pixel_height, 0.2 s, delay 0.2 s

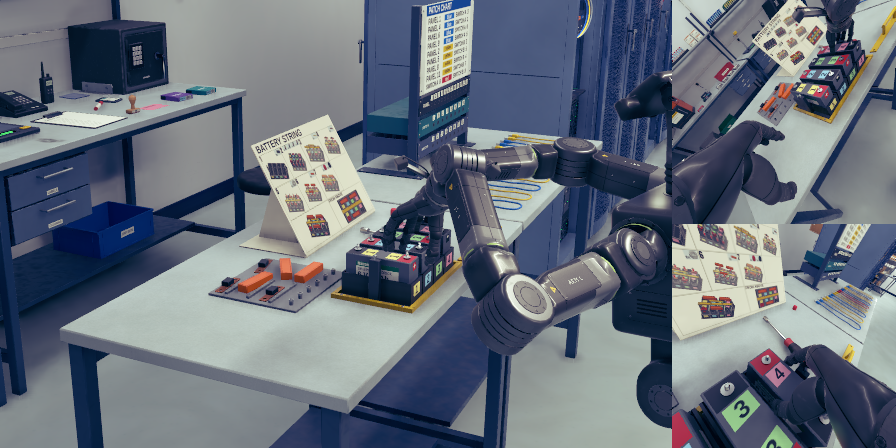R 182 702 2072, -30 95 1, 8 1 100, 63, tips 12 26 125, 22 93 127, 4 115 124, -13 111 121, -34 69 111. L 158 596 1629, -1 100 2, 61 2 -79, 76, tips 10 -18 125, 21 -102 125, 4 -115 124, -13 -111 121, -28 -80 109. Base. Camera 792, 0 31 95, 100 0 0

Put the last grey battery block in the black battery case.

R412229095500500499513t504483499i499497501m500500500r500501500l499514499 L419253197t500500501i500498499m500500500r500500500l500500500 B500500500
